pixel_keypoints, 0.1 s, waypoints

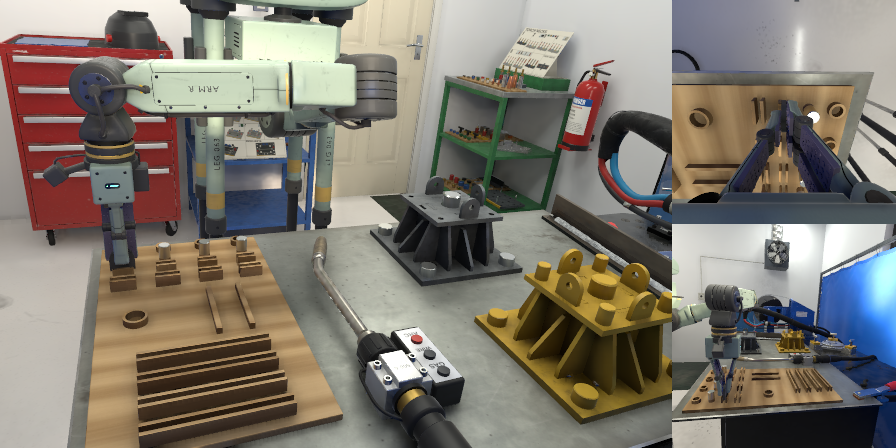R -326 41 758, -8 91 41, -36 -41 84, 5. Base. Camera 432, 8 -91 -40

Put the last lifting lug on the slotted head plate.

R276402486284522490284513484 B499500500
